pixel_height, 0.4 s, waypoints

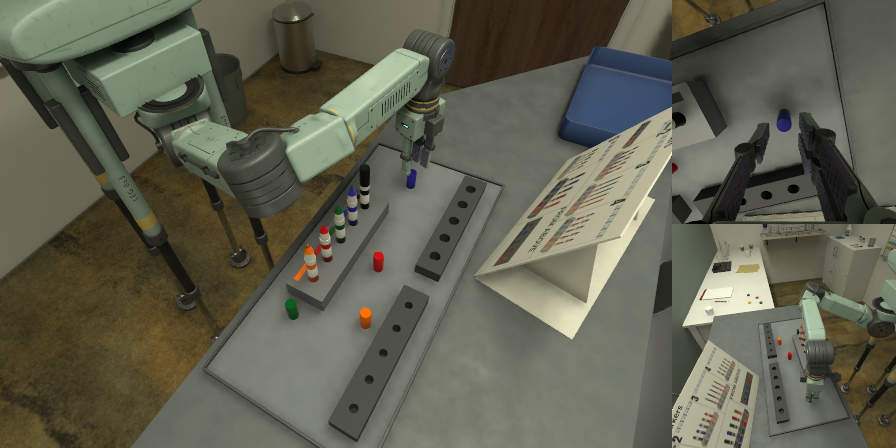R 135 624 661, 0 100 0, 75 0 66, 34. Base. Camera 707, -4 78 62, 100 5 0

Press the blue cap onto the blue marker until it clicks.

R412165070500500499500 B500500500
